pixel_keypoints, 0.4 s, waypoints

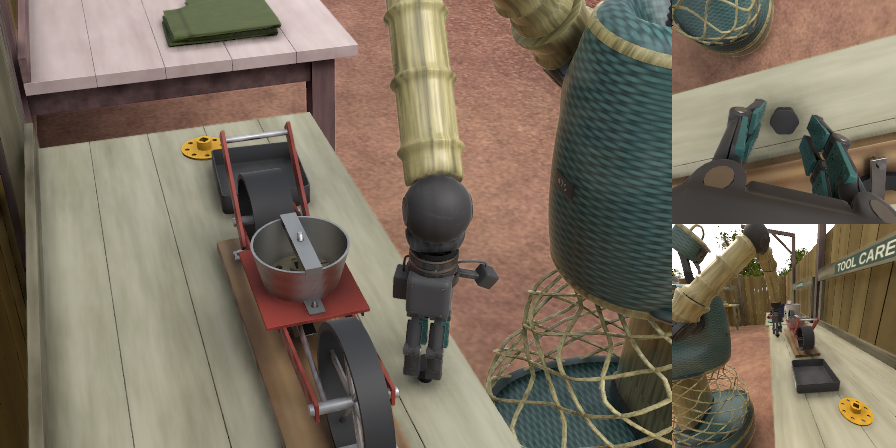R 126 175 1199, 0 84 55, -24 53 -81, 56. Camera 861, 0 -83 -55

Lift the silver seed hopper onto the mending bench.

R572475473592578459570619459
